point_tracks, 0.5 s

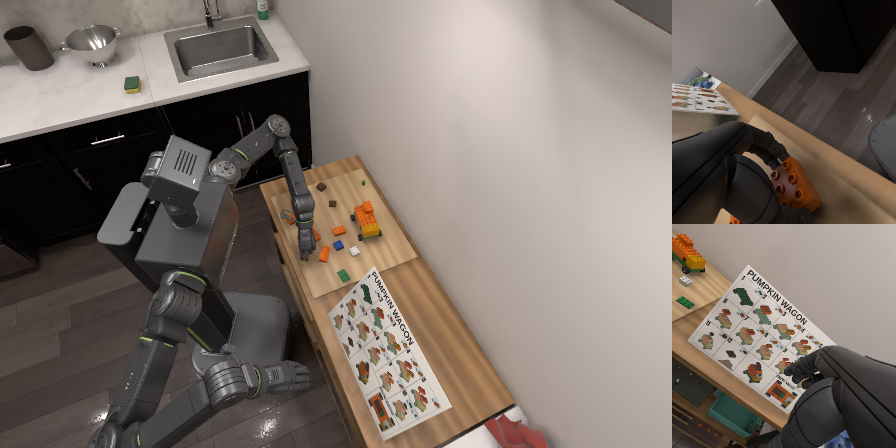R -124 363 856, -2 55 84, 94 -26 20, 81, tips 13 -10 103, 18 89 104, 3 90 105, -11 90 102, -24 88 86. L -123 107 1389, -2 55 84, -13 -83 54, 44, tips 13 -11 104, 20 -67 105, 5 -67 105, -8 -34 54, -18 -33 49. Base. Camera 2068, 2 -55 -83
0: (276.8, 365.3, 0.755)
1: (261.6, 383.9, 0.846)
2: (303.0, 369.1, 0.866)
3: (0.013, -0.010, 0.103)
4: (0.018, 0.089, 0.104)
5: (0.003, 0.090, 0.105)
6: (-0.011, 0.090, 0.102)
7: (-0.024, 0.088, 0.086)
10: (301.3, 234.5, 1.288)
11: (302.3, 243.7, 1.406)
12: (303.6, 258.2, 1.371)
13: (0.013, -0.011, 0.104)
14: (0.020, -0.067, 0.105)
15: (0.005, -0.067, 0.105)
16: (-0.008, -0.034, 0.054)
17: (-0.018, -0.033, 0.049)
base: (0.000, 0.000, 0.000)

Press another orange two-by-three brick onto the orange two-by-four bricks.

0: (276.8, 365.3, 0.755)
1: (261.6, 383.9, 0.846)
2: (302.9, 369.1, 0.866)
10: (302.9, 228.3, 1.263)
11: (304.0, 239.9, 1.377)
12: (305.0, 250.9, 1.351)
13: (0.014, -0.032, 0.101)
14: (0.019, -0.056, 0.104)
15: (0.005, -0.056, 0.103)
16: (-0.008, -0.034, 0.051)
17: (-0.017, -0.033, 0.045)
